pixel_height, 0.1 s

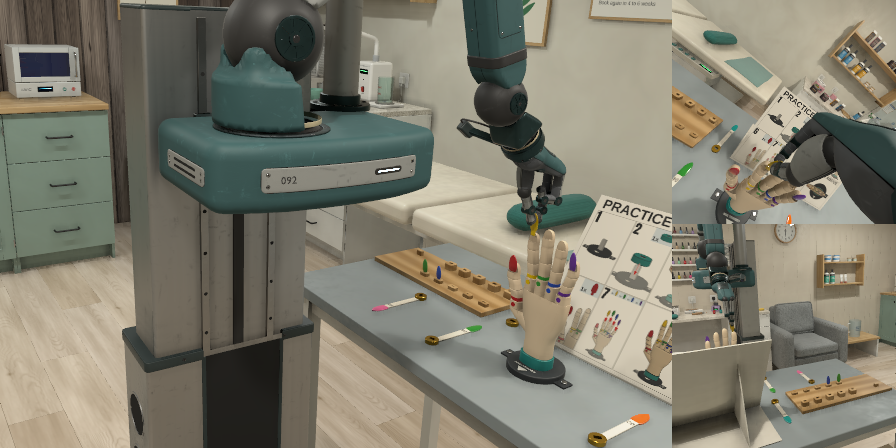R 347 315 1063, 4 100 8, 89 -7 46, 0, tips 15 39 124, 17 54 125, 6 44 69. Base. Camera 587, 1 31 95, 100 -5 0

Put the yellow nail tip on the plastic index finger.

R535217268500500501500t501503499i501497499m500500500
